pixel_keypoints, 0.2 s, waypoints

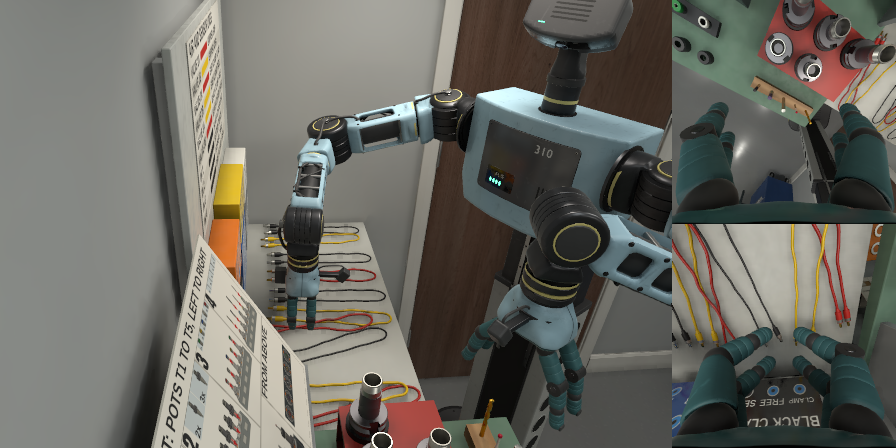R -70 193 1027, -5 86 50, 2 51 -86, 21, tips 19 -19 131, 19 18 131, -19 18 131, -19 -18 131. L 233 194 638, -5 87 49, -60 -42 68, 112, tips 19 66 131, 19 -66 131, -19 -66 131, -19 66 131. Base. Camera 1646, 5 -87 -49

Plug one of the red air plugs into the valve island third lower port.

R453605508453663509453687504t500499500i500503501m500503501r500497501 L704614500640680500727778500 B500500500
